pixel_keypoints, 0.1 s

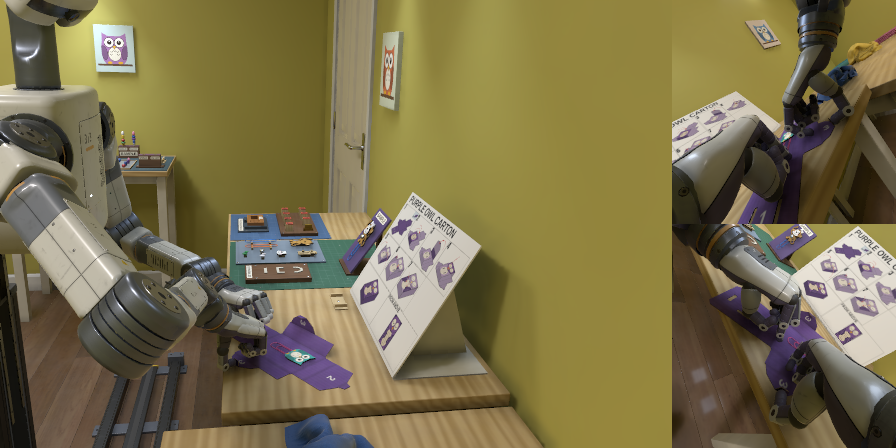R -183 276 1151, 2 94 34, 71 -25 66, 19, tips 17 23 106, 17 71 107, 7 44 74, -10 40 66, -21 39 60. L -164 242 1225, 45 88 -17, -64 45 63, 0, tips 21 -44 80, 17 -50 125, 6 -44 74, -10 -40 66, -22 -39 60. Base. Camera 593, 3 -96 -28

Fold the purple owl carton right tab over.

R403623501402708502415698499t500500501i500500500m499500500l500500500 L398598501419676502424672502t500499501i500503499m500500500r500500500l500501500 B500500500
